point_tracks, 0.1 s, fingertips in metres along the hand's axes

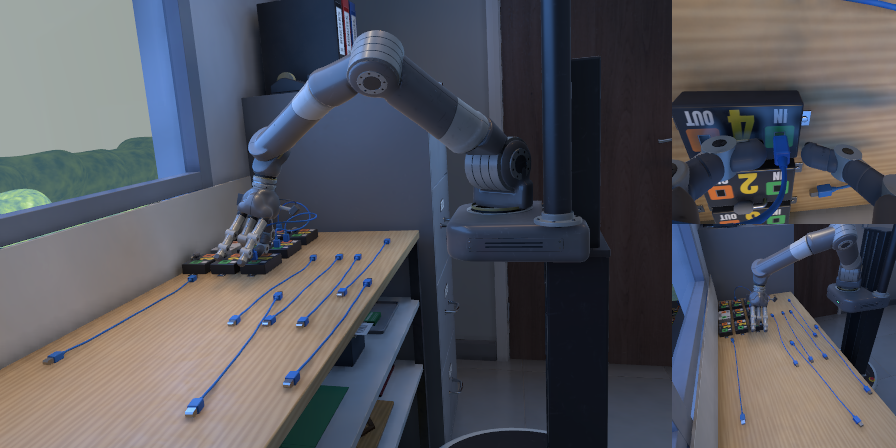R -210 82 1418, -17 98 14, -31 8 -95, 29, tips 0 -27 158, 30 124 157, 0 25 160, -30 123 159. Base. Camera 378, -9 -98 -19
0: (259.4, 208.9, 1.401)
1: (256.5, 253.8, 1.441)
2: (248.0, 256.5, 1.395)
3 thumb: (0.000, -0.027, 0.158)
4 index: (0.030, 0.124, 0.157)
5 middle: (0.000, 0.025, 0.160)
6 ring: (-0.030, 0.123, 0.159)
base: (0.000, 0.000, 0.000)

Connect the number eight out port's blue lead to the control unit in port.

0: (259.3, 209.0, 1.401)
1: (256.5, 253.9, 1.441)
2: (248.0, 256.5, 1.395)
6 ring: (-0.030, 0.125, 0.157)
